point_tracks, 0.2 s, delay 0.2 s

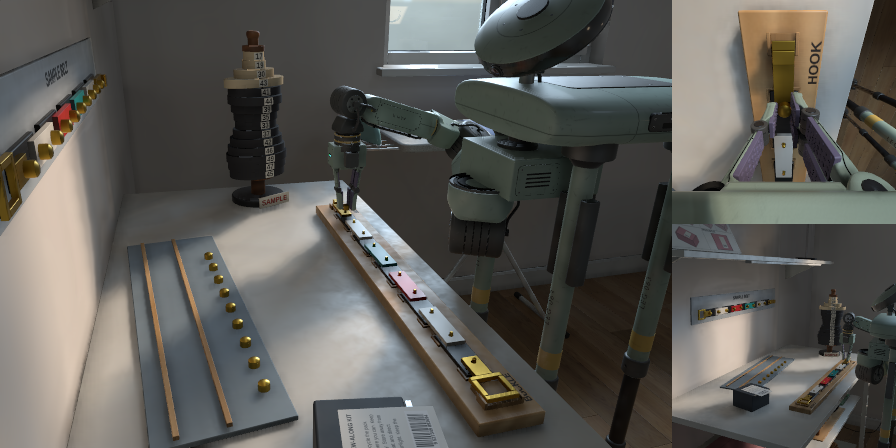R 24 -56 1371, -2 93 37, 96 -8 26, 16. Base. Camera 514, 2 -93 -37
0: (346.0, 153.6, 1.327)
1: (337.8, 201.0, 1.366)
2: (351.6, 200.0, 1.376)
base: (0.000, 0.000, 0.000)

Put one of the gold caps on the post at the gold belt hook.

0: (345.6, 157.2, 1.330)
1: (337.9, 204.4, 1.370)
2: (350.8, 203.4, 1.378)
